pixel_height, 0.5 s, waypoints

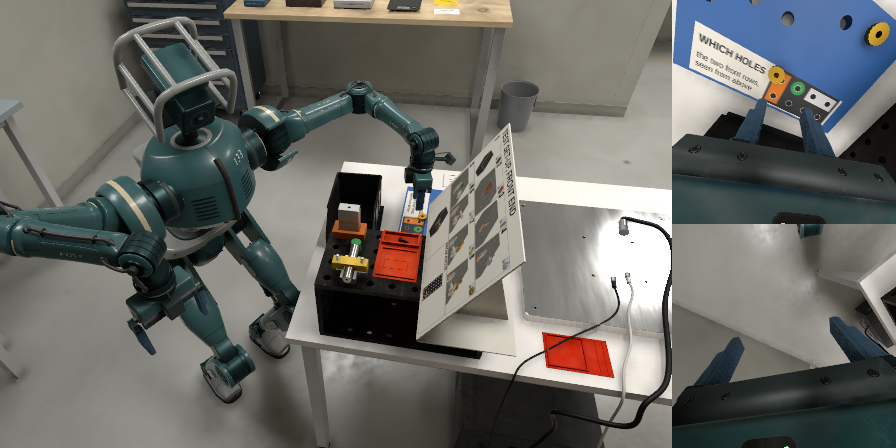R -340 754 533, 0 100 0, 68 0 73, 110. L 205 906 1069, -1 100 0, 2 0 -100, 44. Base. Camera 1022, -3 68 73, 100 4 0

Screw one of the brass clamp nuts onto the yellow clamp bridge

R176327268 L423208064500496499500 B500500500
